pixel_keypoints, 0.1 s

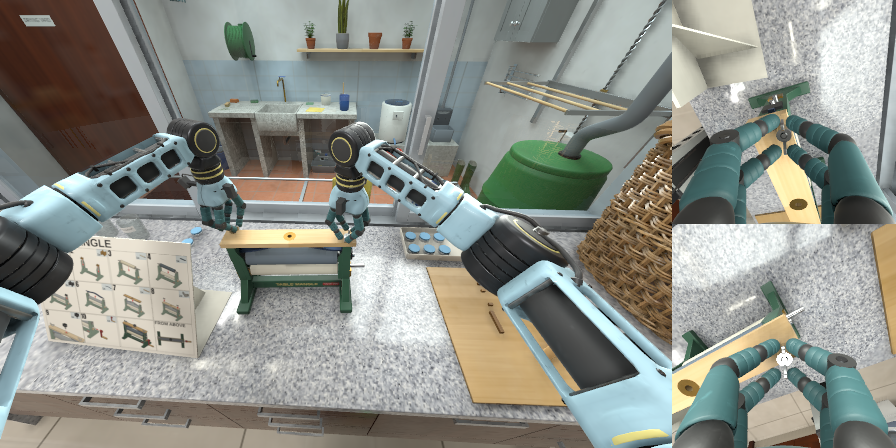R 29 20 558, 0 76 65, 89 30 -34, 5, tips 18 -12 130, 19 10 131, -19 11 131, -19 -11 130. L -274 2 578, 1 76 64, 27 -62 73, 5, tips 18 9 129, 19 -12 131, -19 -10 129, -19 11 130. Base. Camera 631, 0 -76 -65

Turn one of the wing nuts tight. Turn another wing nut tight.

R513449501500505510521516491t500485500i500516500m500518499r500485501 L377438501401490520386510480t500515501i500484499m500486502r500515501 B500500500
